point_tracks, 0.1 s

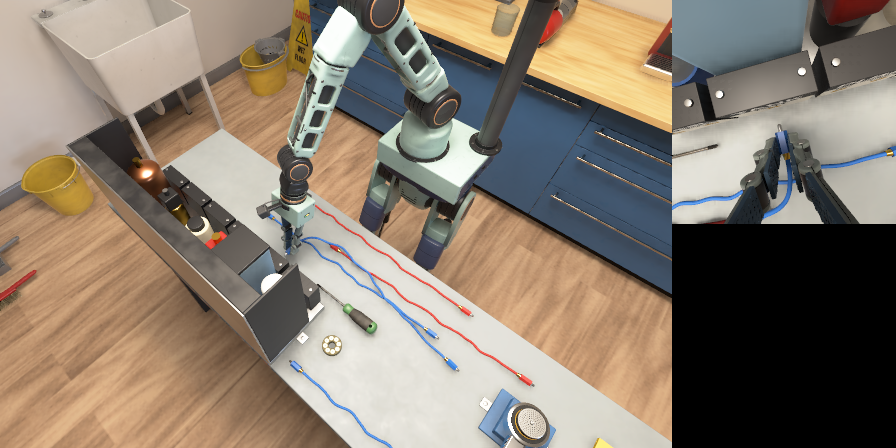R -122 58 1064, -11 69 72, -75 -53 39, 13. Base. Camera 976, -2 -57 -82
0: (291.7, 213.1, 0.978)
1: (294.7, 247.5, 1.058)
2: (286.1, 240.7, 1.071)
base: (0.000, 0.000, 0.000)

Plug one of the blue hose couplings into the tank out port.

0: (291.3, 213.4, 0.978)
1: (292.5, 246.4, 1.060)
2: (287.4, 242.3, 1.068)
